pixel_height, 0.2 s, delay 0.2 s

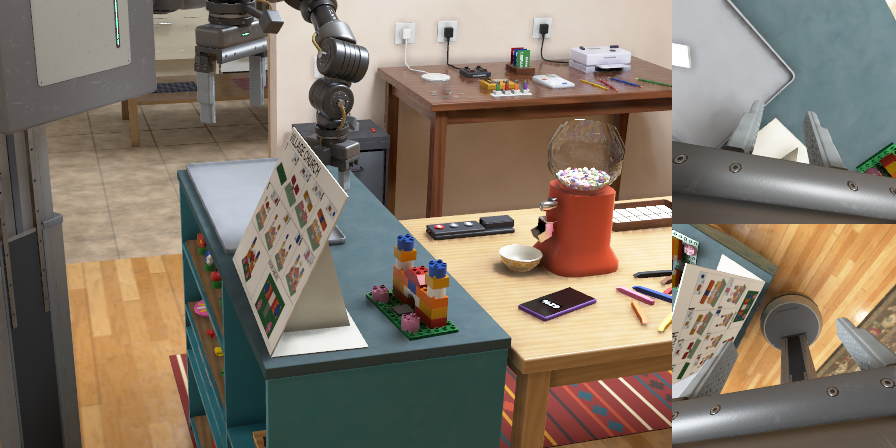R -144 361 1413, 0 100 0, -51 0 -86, 110. L 5 686 1956, 3 100 4, 76 0 -65, 44. Base. Camera 803, 1 36 93, 100 -2 0

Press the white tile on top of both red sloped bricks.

R232105443 L303191094498497502500 B500500500
